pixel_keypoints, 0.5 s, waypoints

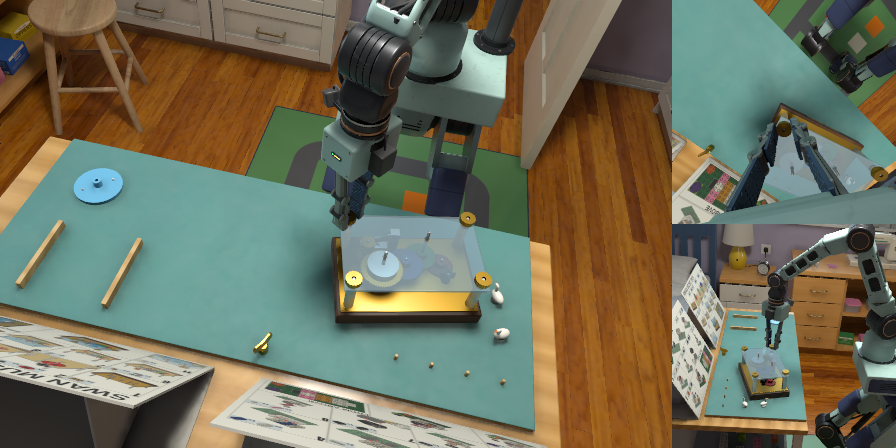R 21 -20 835, -9 61 79, 70 -52 49, 24. Base. Camera 772, 9 -61 -79

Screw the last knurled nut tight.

R521399500499494496524466503 B500500500
